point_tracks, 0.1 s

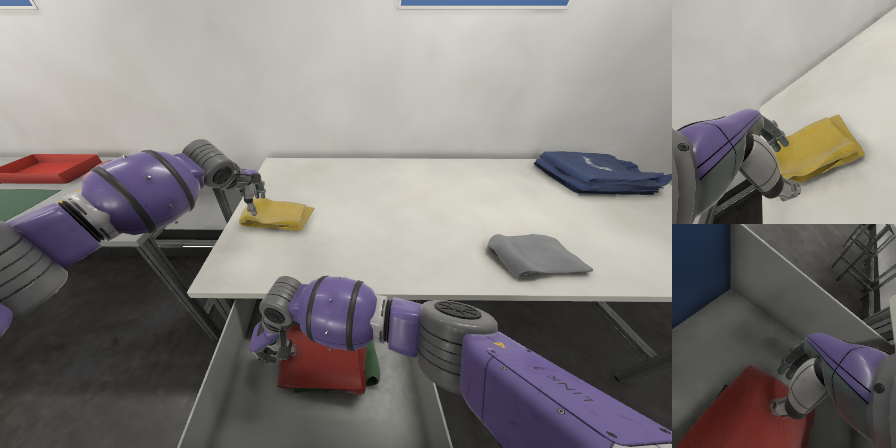R -133 322 557, 33 72 61, -94 25 22, 38, tips 15 20 124, 24 73 125, 6 74 125, -10 40 66. L -227 -62 642, 0 67 74, -1 74 -67, 54, tips 15 -12 124, 24 -81 125, 6 -82 126, -10 -40 66. Base. Head 0 40. Camera 1289, 0 -76 -65
0: (254.7, 332.0, 0.484)
1: (291.8, 351.1, 0.550)
2: (271.1, 354.1, 0.563)
3: (0.015, 0.020, 0.124)
4: (0.024, 0.073, 0.125)
5: (0.006, 0.074, 0.125)
6: (-0.010, 0.040, 0.066)
10: (243.1, 165.5, 0.553)
11: (252.6, 210.7, 0.617)
12: (258.9, 193.0, 0.667)
13: (0.015, -0.012, 0.124)
14: (0.024, -0.081, 0.125)
15: (0.006, -0.082, 0.126)
16: (-0.010, -0.040, 0.066)
base: (0.000, 0.000, 0.000)
head: (0.001, 0.701)

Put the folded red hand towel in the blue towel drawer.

0: (253.7, 330.7, 0.480)
1: (291.1, 350.3, 0.547)
2: (266.7, 353.4, 0.560)
3: (0.015, 0.013, 0.124)
4: (0.024, 0.080, 0.125)
5: (0.006, 0.080, 0.125)
10: (243.2, 165.5, 0.553)
11: (252.6, 210.7, 0.617)
12: (258.9, 193.0, 0.667)
13: (0.015, -0.012, 0.125)
14: (0.024, -0.082, 0.125)
15: (0.006, -0.082, 0.125)
16: (-0.010, -0.040, 0.065)
